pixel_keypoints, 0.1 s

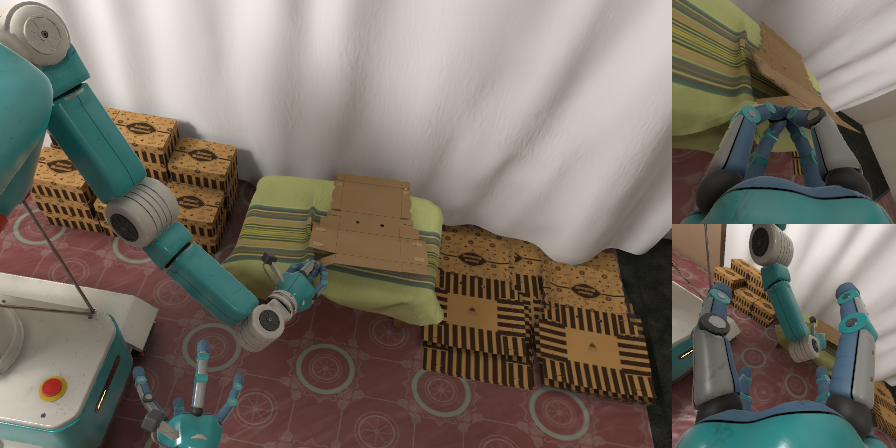R -213 225 851, -18 -67 72, 90 18 39, 126, tips 0 -73 123, 72 0 123, 0 72 123, -72 0 123. L -41 94 1215, 45 -44 77, 23 -78 -58, 0, tips 0 8 124, 9 0 122, 0 -6 121, -10 0 125. Camera 1263, 7 -62 -78

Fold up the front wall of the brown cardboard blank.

R355844500 L450612499480559498478569498t500497499i494500497m500507496r502500499
